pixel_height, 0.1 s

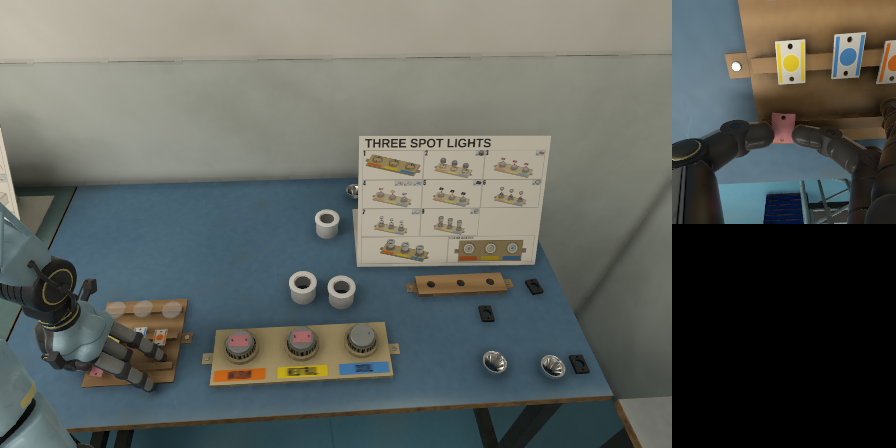R -432 851 426, 0 100 0, 100 0 -5, 16, tips 0 -22 158, 30 107 170, 0 18 160, -30 106 171. Base. Camera 873, 2 72 69, 100 -2 0

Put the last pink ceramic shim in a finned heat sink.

R097361045500502500485t500503499i500495502m500495498r500496502 B500500500
